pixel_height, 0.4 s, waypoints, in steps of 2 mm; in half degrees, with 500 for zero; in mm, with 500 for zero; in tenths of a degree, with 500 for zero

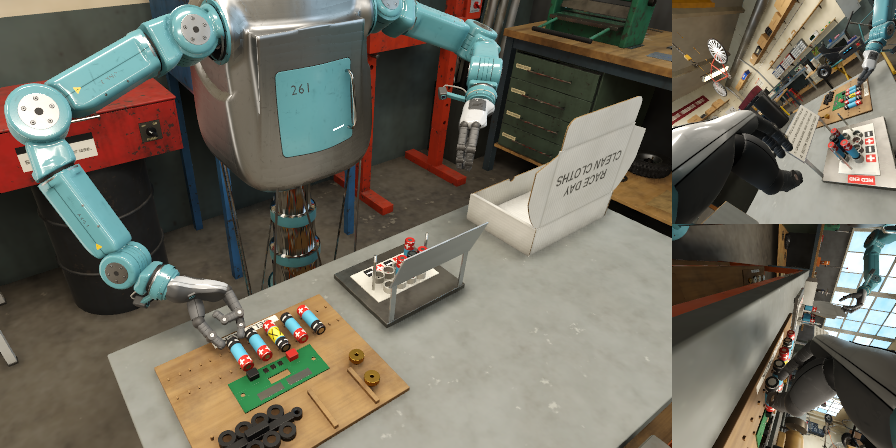R -187 665 633, 50 57 -65, 82 -9 56, 12, tips 15 28 124, 15 65 125, 7 43 74. L 269 473 939, -10 92 -37, 23 39 89, 30, tips 15 -24 124, 24 -69 125, 6 -69 125. Base. Camera 1557, 0 55 83, 100 0 0

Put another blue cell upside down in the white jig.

R230340442500500500499t500500500i500500500m500500500 L463162542500500500499t500500499i500500500m500500500 B500500500
